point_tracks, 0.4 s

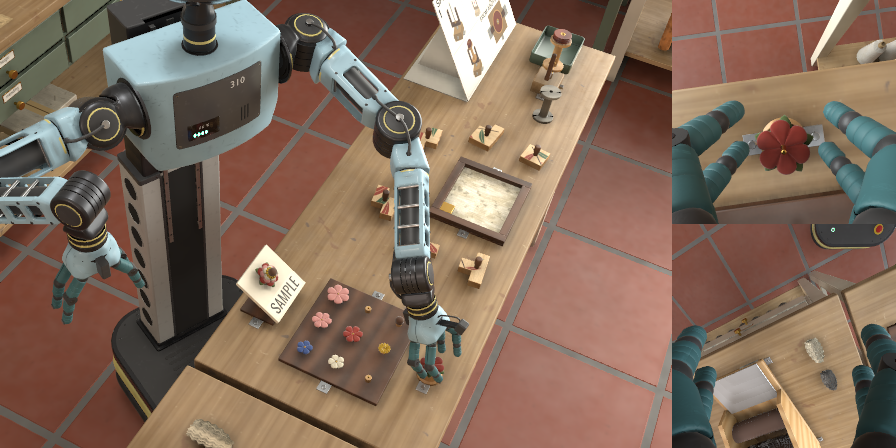R -395 112 1456, -8 67 74, 79 -41 45, 112, tips 19 -66 131, 19 66 131, -19 66 131, -19 -66 131. L 205 273 1736, 29 81 52, -57 58 -59, 58, tips 19 37 131, 19 -37 131, -19 -37 131, -19 37 131. Base. Camera 1508, 8 -67 -74
0: (88.4, 243.6, 1.367)
1: (60.5, 308.4, 1.426)
2: (133.1, 273.4, 1.486)
3: (0.019, -0.066, 0.131)
4: (0.019, 0.066, 0.131)
5: (-0.019, 0.066, 0.131)
6: (-0.019, -0.066, 0.131)
10: (424.4, 315.0, 1.674)
11: (428.8, 374.0, 1.713)
12: (448.4, 347.5, 1.759)
13: (0.019, 0.037, 0.131)
14: (0.019, -0.037, 0.131)
15: (-0.019, -0.037, 0.131)
16: (-0.019, 0.037, 0.131)
base: (0.000, 0.000, 0.000)

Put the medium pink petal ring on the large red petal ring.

0: (88.4, 243.3, 1.368)
1: (60.6, 308.3, 1.426)
2: (133.1, 273.3, 1.486)
10: (400.7, 292.3, 1.662)
11: (404.9, 352.3, 1.701)
12: (426.0, 326.8, 1.746)
16: (-0.019, 0.037, 0.132)
